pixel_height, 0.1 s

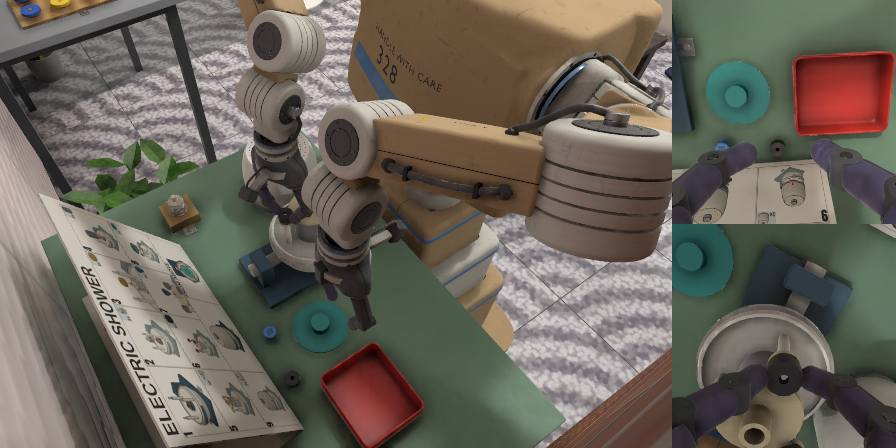R -83 673 523, 0 100 0, -85 0 53, 18, tips 0 -17 145, 0 17 146. L 8 645 338, 0 100 0, 56 0 -83, 34, tips 0 26 146, 0 -25 146. Base. Camera 831, 0 80 60, 100 0 0

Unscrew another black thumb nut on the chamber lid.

R284211159500442500485t500512495i500483493 L342306186500500500501i500500500
